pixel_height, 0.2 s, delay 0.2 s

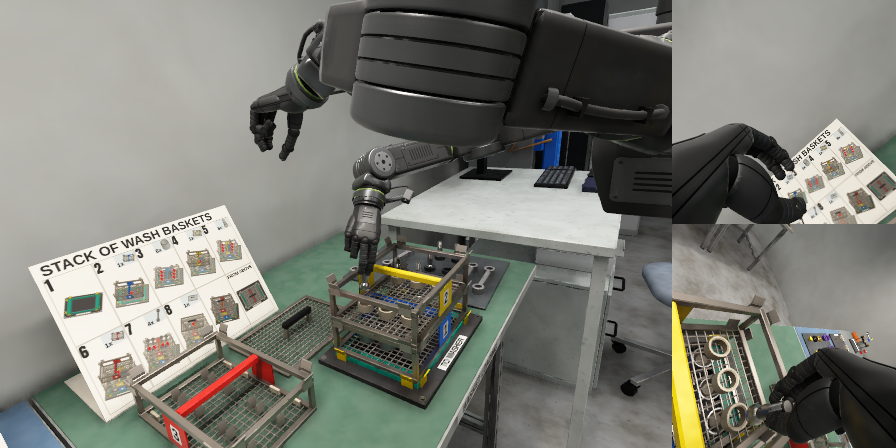R 31 313 673, -20 98 3, -12 0 -99, 6, tips 13 29 104, 20 47 105, 6 48 105, -9 35 47, -18 34 43. L -106 71 637, -30 93 22, 75 37 -55, 26, tips 12 -20 105, 20 -59 105, 5 -58 105, -9 -34 56, -18 -33 50. Base. Camera 502, -2 31 95, 100 8 0

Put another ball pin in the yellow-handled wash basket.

R364272178500500500494t500509497i499496498m499495498r500500500l500500500 L274148431t500500500i500499500m500500500r500500500l500500500 B500500500
